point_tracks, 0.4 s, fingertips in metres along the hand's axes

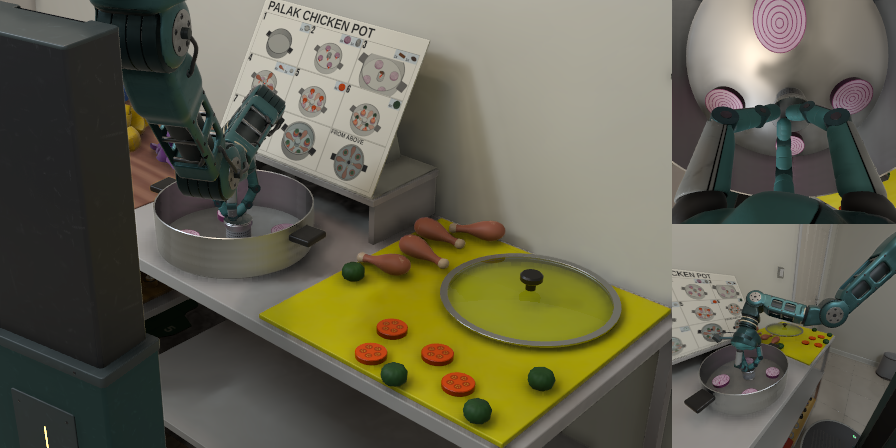R -198 -22 2051, -2 88 47, 90 22 -38, 8, tips 0 -14 148, 10 6 148, -10 6 148. Base. Camera 978, 1 -89 -46
0: (230.0, 154.8, 1.995)
1: (225.6, 210.2, 2.057)
2: (238.2, 213.3, 2.046)
3 thumb: (0.000, -0.014, 0.148)
4 index: (0.010, 0.006, 0.148)
5 middle: (-0.010, 0.006, 0.148)
base: (0.000, 0.000, 0.000)

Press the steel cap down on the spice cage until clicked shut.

0: (230.1, 153.9, 1.992)
1: (223.2, 209.2, 2.055)
2: (241.6, 213.5, 2.039)
3 thumb: (0.000, -0.020, 0.151)
4 index: (0.016, 0.009, 0.152)
5 middle: (-0.016, 0.009, 0.151)
